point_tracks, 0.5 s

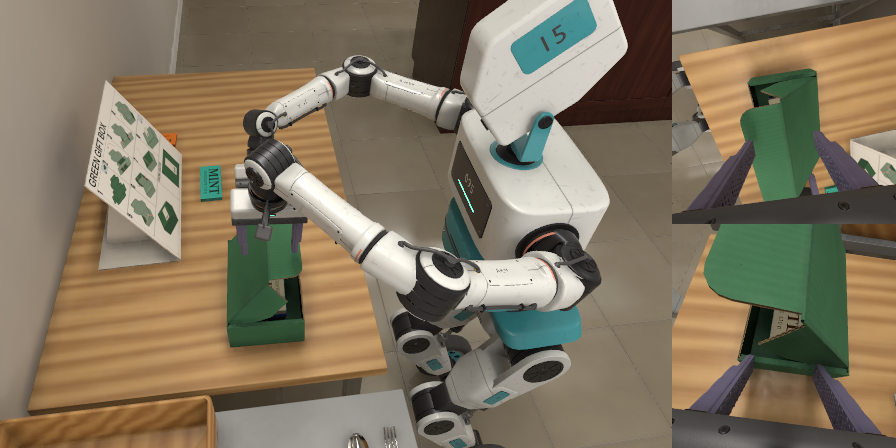R -164 21 1288, 3 96 28, -99 6 -12, 85. L -128 42 1038, -11 51 85, -99 3 -14, 84. Base. Camera 1018, 4 -70 -71
0: (263.2, 182.6, 1.254)
1: (288.3, 230.4, 1.294)
2: (244.4, 233.2, 1.281)
10: (268.6, 211.9, 0.936)
11: (241.1, 246.1, 1.031)
12: (295.6, 244.0, 1.046)
base: (0.000, 0.000, 0.000)

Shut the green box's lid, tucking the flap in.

0: (263.6, 187.1, 1.262)
1: (288.6, 234.1, 1.304)
2: (245.1, 237.0, 1.292)
10: (279.2, 229.2, 0.974)
11: (251.9, 260.6, 1.068)
12: (304.3, 258.3, 1.083)
